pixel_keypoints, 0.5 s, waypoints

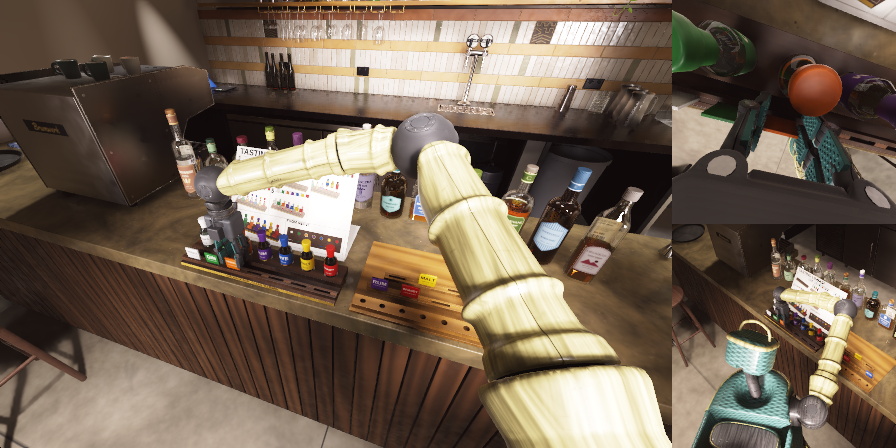R -290 91 823, 0 81 59, 95 19 -26, 43. Base. Head -16 36. Camera 618, 0 -81 -59

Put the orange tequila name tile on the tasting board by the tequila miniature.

R389495500387542502410551498 B500500500
